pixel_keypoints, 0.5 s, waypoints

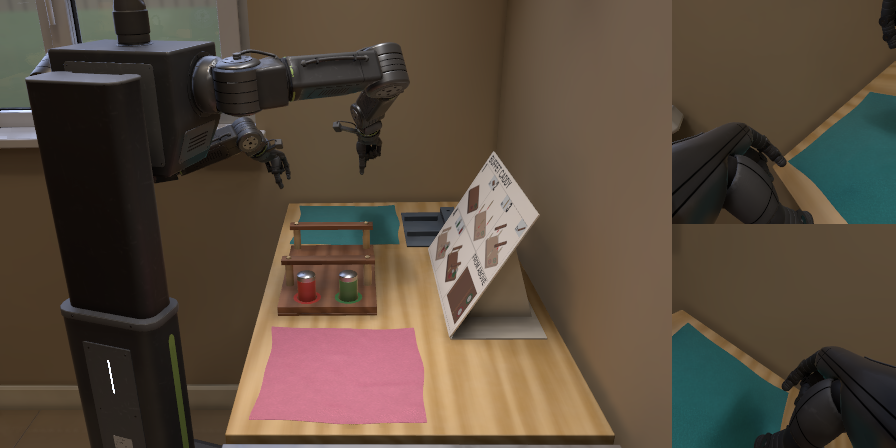R 76 -158 1771, -3 93 38, 14 -37 92, 33, tips 13 8 105, 12 71 105, 5 37 62, -8 34 56, -18 33 50. L -145 -123 1798, 30 88 38, -25 45 -85, 33, tips 13 -8 105, 13 -71 105, 6 -37 62, -8 -34 55, -18 -33 50. Base. Camera 700, -2 -92 -38

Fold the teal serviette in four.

R556415518553482516553470520t500500500i500500500m500500500l500500500 L457419518467481514471473511t500499499i500500500m500500500r500500500l500500501 B500500500
